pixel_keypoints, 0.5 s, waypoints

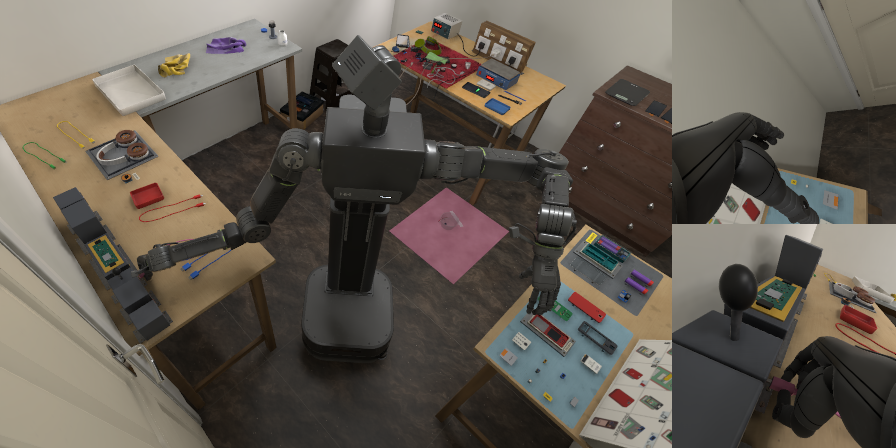R -656 178 1342, -32 75 59, -61 -63 47, 0, tips 11 30 89, 16 46 91, 5 38 53, -9 36 47, -18 35 43. L 483 174 993, -4 62 79, 6 -78 62, 81, tips 13 10 103, 18 -89 104, 3 -90 105, -11 -90 102, -24 -88 86. Base. Camera 1213, 4 -62 -79

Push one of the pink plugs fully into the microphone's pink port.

R307542496307582496305576496t507526480i507475477m500500499r500500500l500500500 L710564500684575500693628500 B500500500
